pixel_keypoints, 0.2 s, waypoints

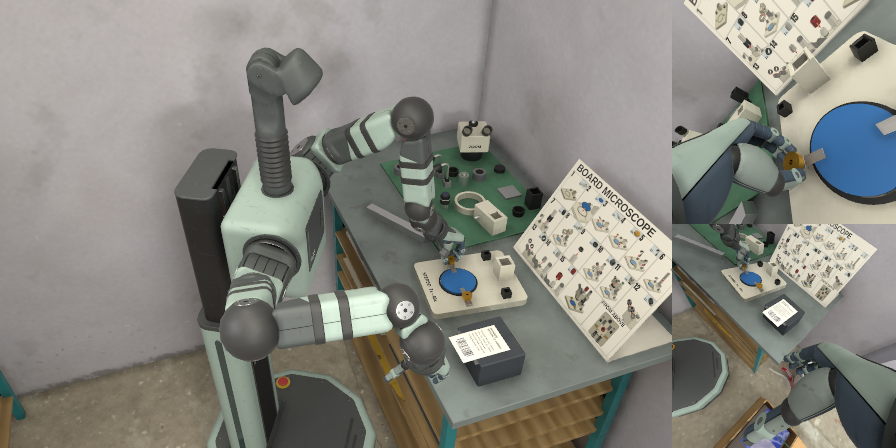R 135 272 1159, -42 59 69, 84 -3 54, 81, tips 13 -10 103, 18 89 104, 3 90 105, -11 90 102. L 305 92 1693, 2 77 64, -84 36 -40, 17, tips 13 -24 104, 20 -54 106, 5 -53 105, -9 -34 50. Base. Camera 1209, -4 -77 -64

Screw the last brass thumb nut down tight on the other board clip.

R608676500t500500500i500500500m500500500 L617499499608550504617551495t502477492i498513496m500512495r500498497 B500500500
